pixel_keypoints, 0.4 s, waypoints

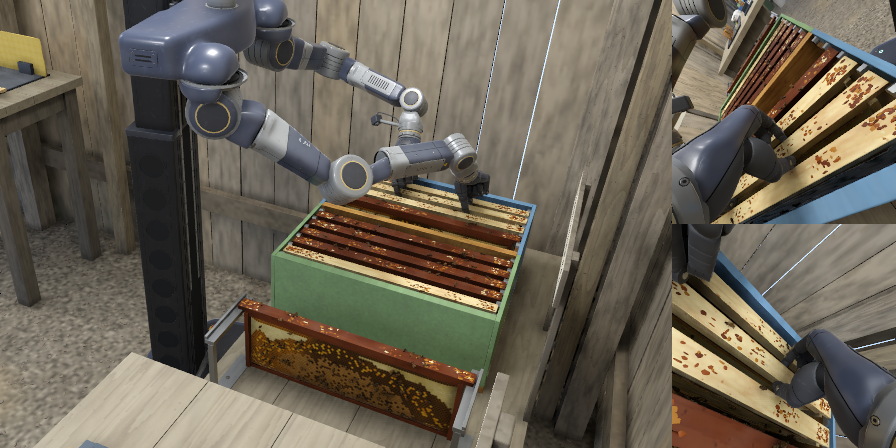R 340 -42 1661, 15 86 49, 39 -50 77, 10, tips 14 28 124, 15 63 126, 7 45 63, -10 42 56, -22 41 51. L 174 -89 1716, 11 91 40, 38 -41 83, 10, tips 14 -30 124, 15 -65 125, 6 -45 63, -10 -42 56, -22 -41 51. Base. Camera 983, 6 -85 -52

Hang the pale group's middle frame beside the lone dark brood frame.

R629392489630459492632454487t506541480i509459476m500501499r500500500l500501499 L562368490566431488563435492t506460479i508539479m500500500r499499499l501501501 B500500500
